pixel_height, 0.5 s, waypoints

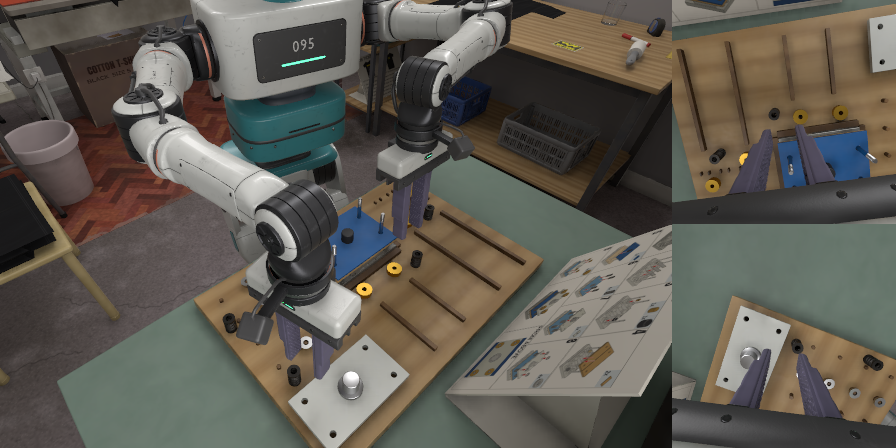R -33 516 273, 0 100 0, -83 0 56, 38. L 135 499 521, 5 100 -6, -74 -1 -68, 34. Base. Camera 619, 1 69 72, 100 -1 0

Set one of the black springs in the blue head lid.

R306357103 L419241082507500505500 B500500500
